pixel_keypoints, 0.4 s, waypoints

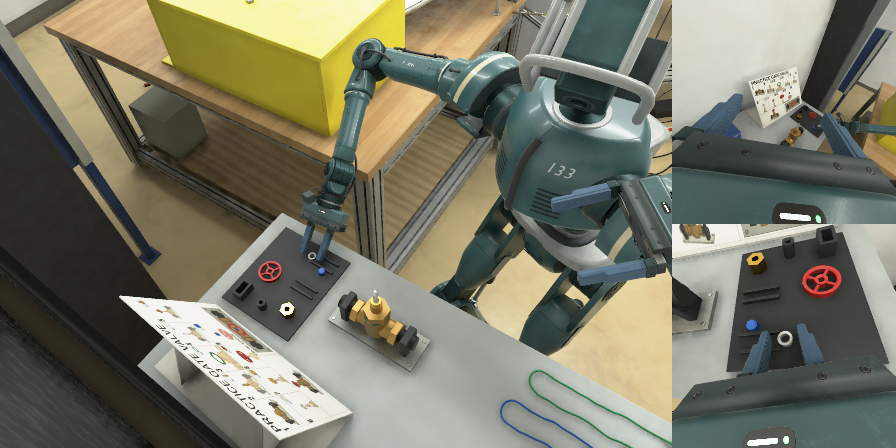R -59 70 1287, -32 94 12, -86 -34 37, 37. L 311 19 679, -94 23 27, -1 -77 63, 110. Base. Camera 1077, -10 -60 -79

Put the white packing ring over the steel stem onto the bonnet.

R491475501481546505470538498 L836488500 B500500500
